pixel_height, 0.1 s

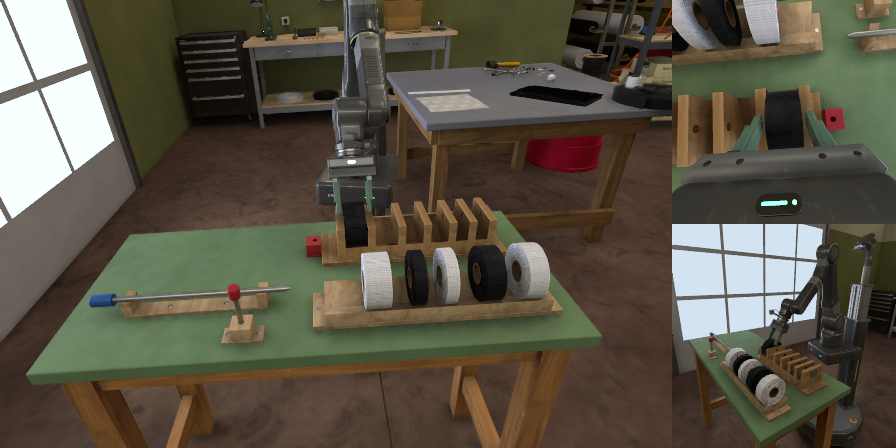R 19 461 844, 2 87 -50, -100 0 -5, 61. Base. Camera 580, -3 51 86, 100 5 0

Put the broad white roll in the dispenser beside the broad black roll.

R353206126500500500500 B500500500
